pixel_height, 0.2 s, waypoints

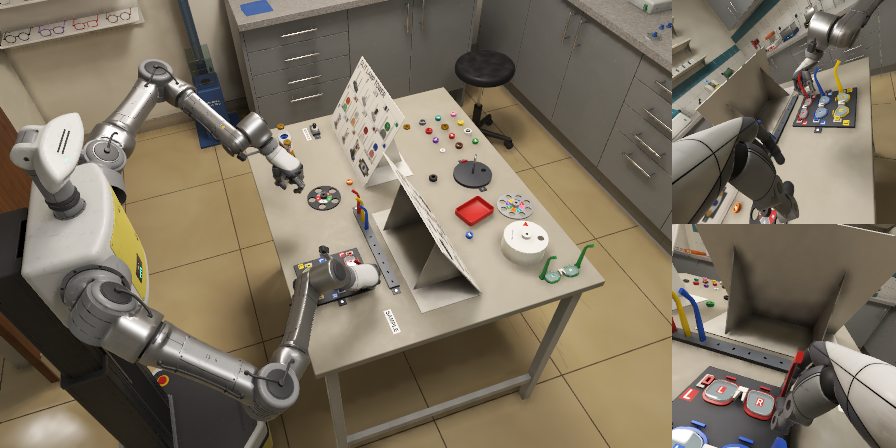R -3 1266 913, -8 93 37, 98 0 21, 0, tips 18 39 122, 19 62 123, 7 48 68, -11 47 60. L -221 1145 1190, 0 100 -1, -90 0 44, 15, tips 16 -29 122, 18 -72 123, 7 -47 80, -11 -44 71. Base. Camera 1298, -5 74 67, 100 7 0

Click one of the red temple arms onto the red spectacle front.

R362281024t502525489i504478486m500500500r500500500 L289189153500500500501t500500500i500501500m500500500r500500500 B500500500
